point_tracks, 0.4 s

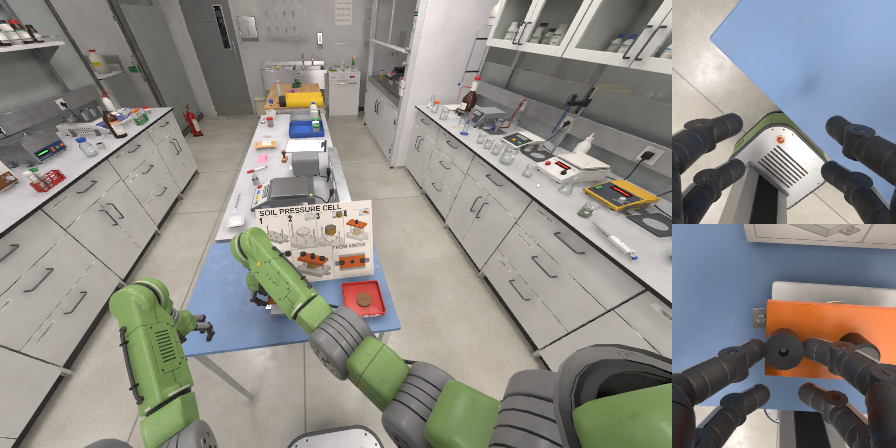R -211 237 730, 0 73 68, 98 -14 15, 24, tips 19 -20 147, 18 20 147, -18 18 147, -18 -19 147. L -409 345 641, 0 73 68, 62 -53 58, 57, tips 18 36 146, 18 -37 146, -18 -36 146, -18 36 146. Base. Camera 765, 0 -73 -68
0: (262.0, 274.6, 0.647)
1: (263.2, 297.0, 0.726)
2: (277.0, 294.4, 0.733)
3: (0.019, -0.020, 0.147)
4: (0.018, 0.020, 0.147)
5: (-0.018, 0.018, 0.147)
6: (-0.018, -0.019, 0.147)
10: (171.1, 325.8, 0.560)
11: (204.8, 332.6, 0.663)
12: (178.3, 355.2, 0.619)
13: (0.018, 0.036, 0.146)
14: (0.018, -0.037, 0.146)
15: (-0.018, -0.036, 0.146)
16: (-0.018, 0.036, 0.146)
base: (0.000, 0.000, 0.000)

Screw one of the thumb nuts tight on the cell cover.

0: (262.5, 274.8, 0.648)
1: (267.0, 296.9, 0.727)
2: (274.5, 294.8, 0.733)
3: (0.019, 0.022, 0.120)
4: (0.018, -0.034, 0.104)
5: (-0.018, -0.034, 0.105)
6: (-0.018, 0.034, 0.105)
10: (171.1, 325.8, 0.560)
11: (204.7, 332.6, 0.664)
12: (178.2, 355.2, 0.619)
15: (-0.018, -0.037, 0.146)
16: (-0.018, 0.037, 0.146)
